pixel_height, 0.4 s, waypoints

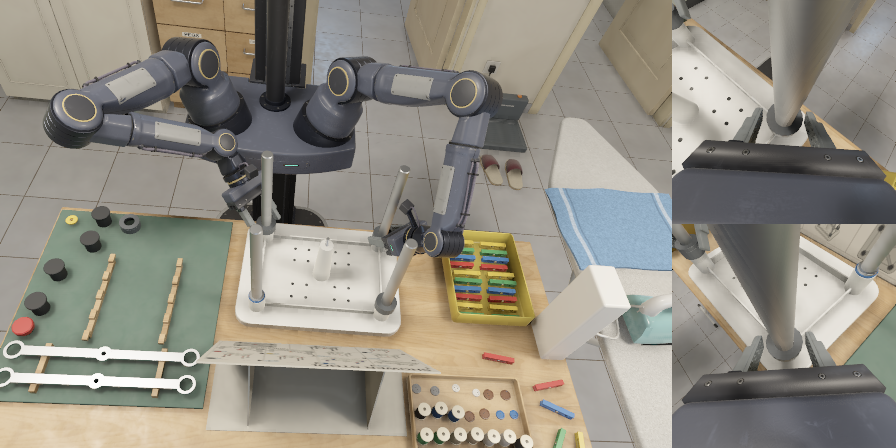R -55 981 742, 54 71 -46, -65 0 -76, 60. L 247 981 732, -42 71 56, 80 0 60, 60. Base. Camera 1061, 10 79 61, 99 -13 0

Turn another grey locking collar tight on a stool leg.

R265222080500453500500 L382233080501455500500 B500500500
